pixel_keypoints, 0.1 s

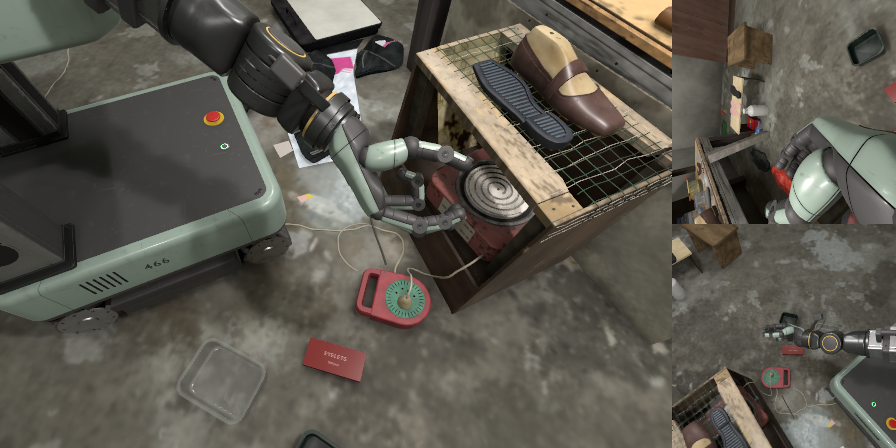R 123 -37 354, 99 8 -14, -3 95 30, 36, tips 15 21 124, 23 72 125, 6 72 125, -10 40 66. Camera 825, -1 -51 -86

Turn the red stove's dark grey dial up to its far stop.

R509418526619383573612455582t500500500i500500500m500500500r500501501
